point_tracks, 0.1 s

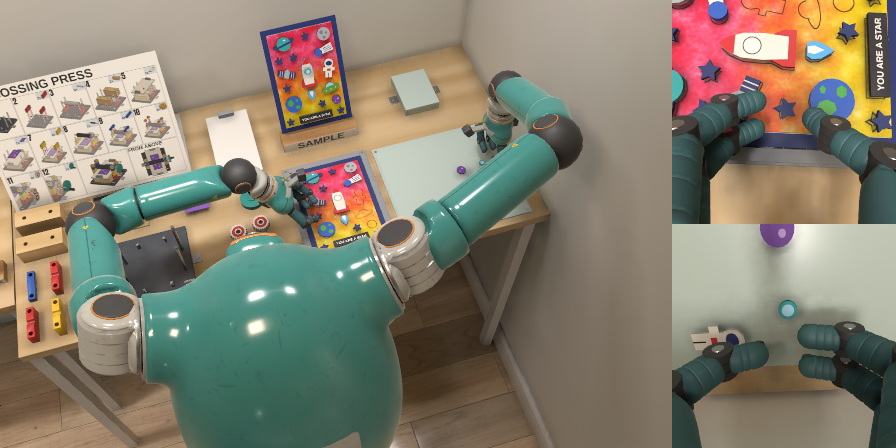R 365 -161 1665, 5 52 86, -28 -82 51, 19, tips 0 -19 130, 12 17 130, -12 17 130. L -56 -32 1598, 59 28 76, 27 82 -51, 26, tips 0 22 145, 12 -21 146, -12 -22 147. Base. Camera 1381, -4 -52 -85
0: (497.7, 122.0, 1.562)
1: (493.2, 160.8, 1.655)
2: (486.8, 148.3, 1.675)
3: (0.000, -0.019, 0.130)
4: (0.012, 0.017, 0.130)
5: (-0.012, 0.017, 0.130)
10: (275.3, 192.6, 1.507)
11: (312.7, 217.2, 1.586)
12: (307.5, 200.7, 1.609)
13: (0.000, 0.022, 0.145)
14: (0.012, -0.021, 0.146)
15: (-0.012, -0.022, 0.147)
base: (0.000, 0.000, 0.000)

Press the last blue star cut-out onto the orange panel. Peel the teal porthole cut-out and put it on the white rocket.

0: (495.0, 124.7, 1.568)
1: (490.7, 163.2, 1.661)
2: (484.3, 150.6, 1.681)
3: (0.000, -0.018, 0.130)
10: (278.7, 194.1, 1.502)
11: (316.3, 218.9, 1.580)
12: (311.0, 202.4, 1.604)
15: (-0.012, -0.021, 0.147)
